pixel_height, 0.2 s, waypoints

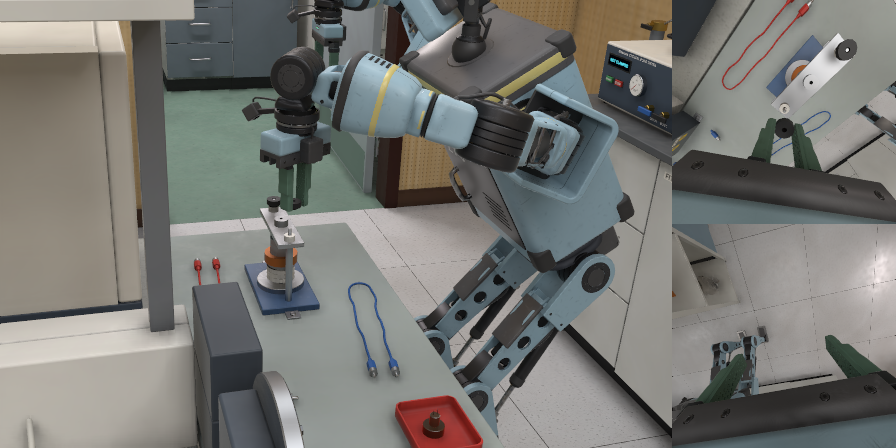R -5 501 2012, 0 100 0, -30 0 95, 110. L -46 516 1213, -1 100 0, 69 1 73, 24. Base. Camera 716, 2 42 91, 100 -4 0

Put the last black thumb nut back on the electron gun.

R325070215 L291200196500488500490 B500500500
